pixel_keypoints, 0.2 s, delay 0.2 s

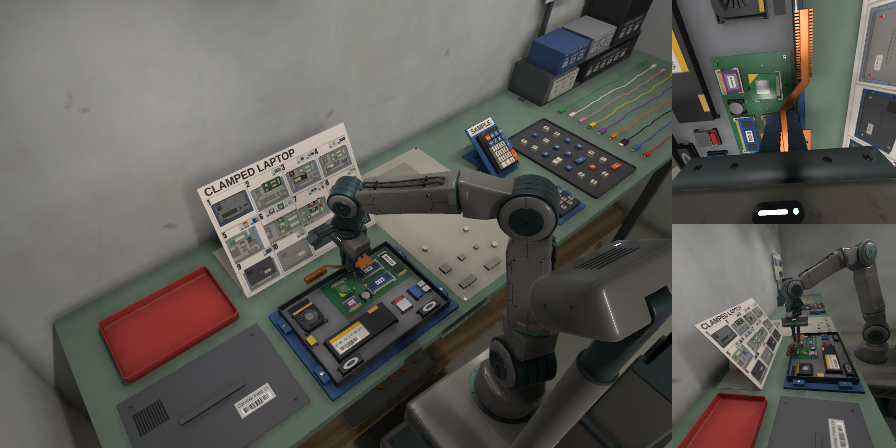R 29 95 1150, 3 68 73, -60 -58 55, 8. Base. Camera 986, -2 -68 -73

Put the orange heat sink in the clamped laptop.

R493543474497594478492586474 B500500500
